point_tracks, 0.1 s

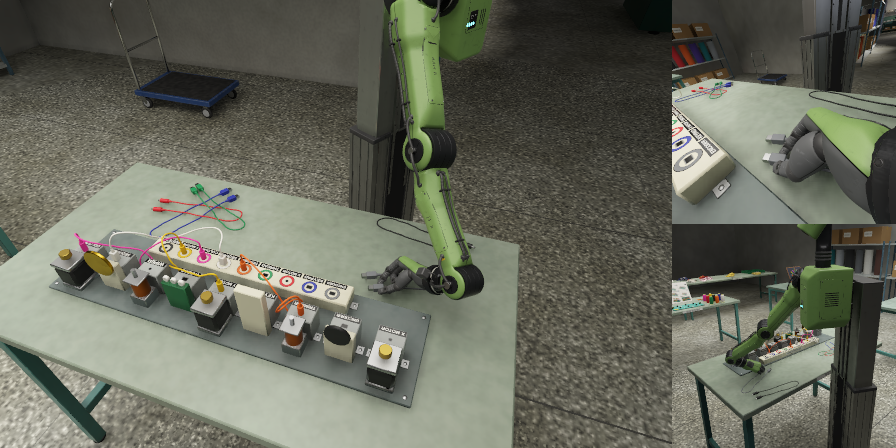R 115 154 1013, -67 57 47, -3 -66 75, 1, tips 17 36 125, 16 61 125, 7 43 69, -10 40 61. Base. Camera 796, -1 -75 -66
0: (419.1, 259.8, 0.956)
1: (382.3, 289.1, 1.005)
2: (381.2, 282.4, 1.021)
3: (0.017, 0.036, 0.125)
4: (0.016, 0.061, 0.125)
5: (0.007, 0.043, 0.069)
6: (-0.010, 0.040, 0.061)
base: (0.000, 0.000, 0.000)

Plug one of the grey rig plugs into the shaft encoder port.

0: (418.7, 260.2, 0.957)
1: (382.0, 289.3, 1.006)
2: (381.0, 283.0, 1.021)
3: (0.017, 0.057, 0.116)
4: (0.019, 0.042, 0.118)
5: (0.007, 0.043, 0.067)
6: (-0.010, 0.040, 0.059)
